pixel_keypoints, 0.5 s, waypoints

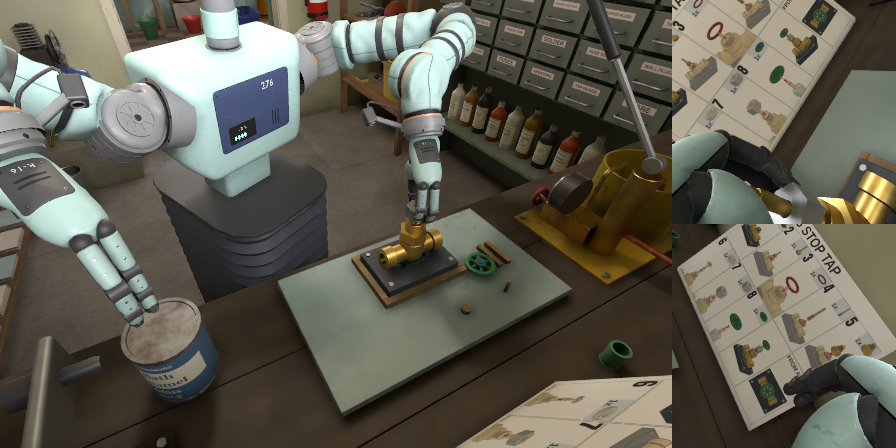R -195 47 315, 2 75 66, 77 41 -49, 81, tips 13 -10 103, 18 89 104, 3 90 105. L 133 -24 587, 2 75 66, -18 -65 74, 25, tips 12 -20 104, 20 -59 105, 5 -58 105. Base. Camera 533, -2 -75 -66

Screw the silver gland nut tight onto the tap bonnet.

R201401501254540500307622500 L590379501585471484572483518t502487497i499508498m500508497 B500500500
